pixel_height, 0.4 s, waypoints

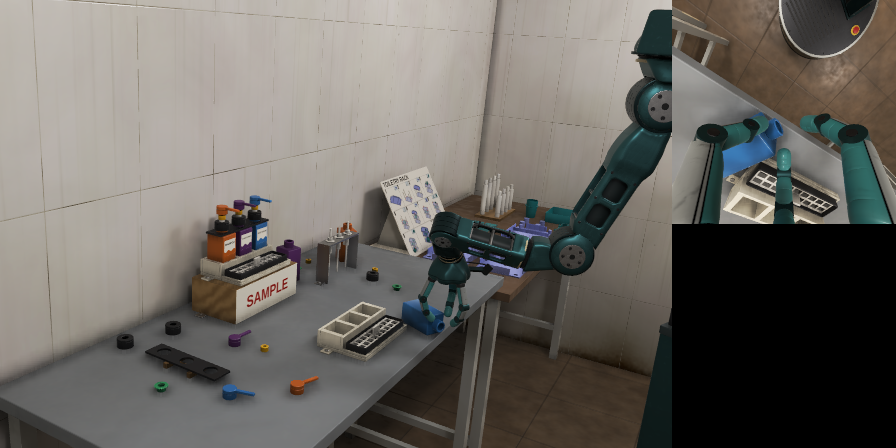R 298 643 1505, 0 100 0, -42 0 -91, 44, tips 0 -30 152, 27 15 153, -26 15 152. Base. Camera 702, 2 28 96, 100 -6 0

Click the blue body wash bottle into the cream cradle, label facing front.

R443325033500500500501i500500500m500500500 B500500500
